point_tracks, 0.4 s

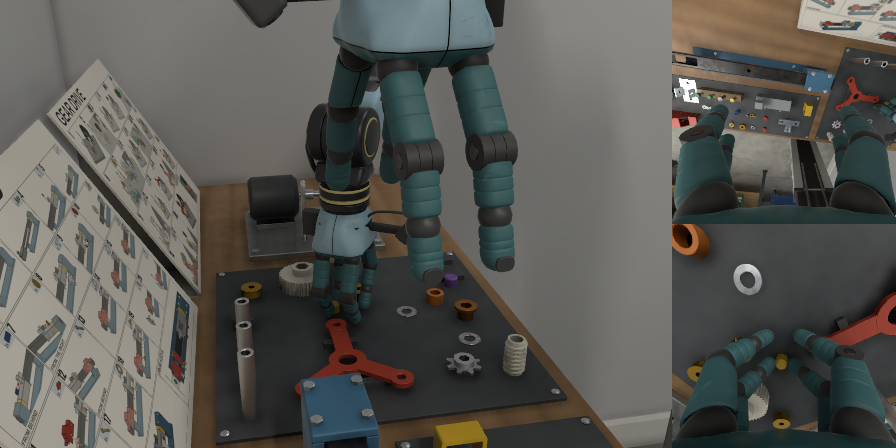R 12 101 821, 1 92 39, -35 37 -86, 20, tips 18 -18 131, 19 18 131, -19 11 131, -19 -18 133. L 39 -12 361, 2 92 39, -31 -37 88, 112, tips 19 66 131, 19 -66 131, -19 -66 131, -19 66 131. Base. Camera 1286, -2 -92 -39
0: (343.8, 215.4, 0.774)
1: (349.8, 295.6, 0.838)
2: (339.1, 310.7, 0.804)
3: (0.018, -0.018, 0.131)
4: (0.019, 0.018, 0.131)
5: (-0.019, 0.011, 0.131)
6: (-0.019, -0.018, 0.133)
10: (411.1, -31.0, 0.314)
11: (364.0, 166.1, 0.419)
12: (461.6, 248.2, 0.303)
13: (0.019, 0.066, 0.131)
14: (0.019, -0.066, 0.131)
15: (-0.019, -0.066, 0.131)
16: (-0.019, 0.066, 0.131)
base: (0.000, 0.000, 0.000)

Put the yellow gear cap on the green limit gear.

0: (342.5, 188.0, 0.771)
1: (349.6, 270.6, 0.835)
2: (337.2, 284.4, 0.802)
4: (0.019, 0.018, 0.132)
5: (-0.019, 0.006, 0.130)
6: (-0.019, -0.016, 0.133)
10: (410.4, -30.6, 0.314)
11: (363.4, 166.4, 0.419)
12: (460.8, 248.7, 0.303)
